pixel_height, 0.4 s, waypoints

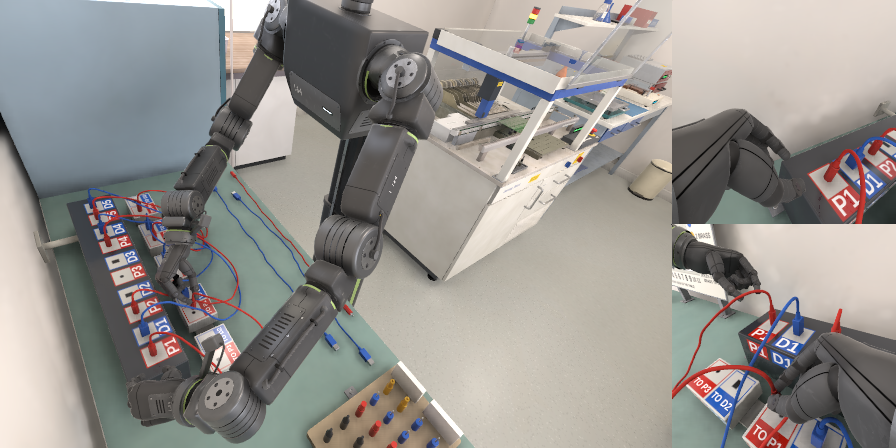R -194 652 466, 58 73 -37, -60 8 -80, 0, tips 12 30 104, 14 46 105, 6 37 56, -8 35 50, -18 34 45. L -192 612 279, -32 67 67, 90 -1 44, 13, tips 13 -21 104, 13 -58 106, 6 -37 62, -8 -33 56, -18 -32 50. Base. Camera 743, 12 64 76, 98 -18 0

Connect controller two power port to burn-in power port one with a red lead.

R189297089497500495501t501505499i501494498m500500499r500500500l500500500 L153374131500500500501t501500500i501501500m500500500r500499499l500500500 B500500500
